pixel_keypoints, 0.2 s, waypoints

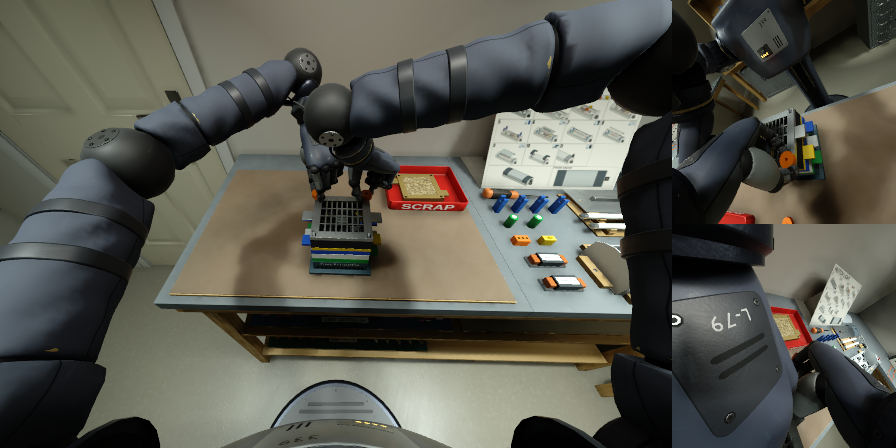R 64 -66 485, 0 67 74, 75 -49 44, 10, tips 15 30 124, 15 65 125, 6 45 63, -10 42 56, -22 42 51. L -39 -70 487, 0 67 74, -35 -69 63, 10, tips 19 -30 125, 16 -66 125, 7 -45 62, -10 -42 56, -22 -41 51. Base. Head 0 48. Camera 467, 0 -67 -74

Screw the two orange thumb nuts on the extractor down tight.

R535375499522458496534448502t500497500i501502500m500500500r500499500l500500500 L478372499480442503484458495t500503500i500498500m500500500r500501500l500500500 B500500500 E500500
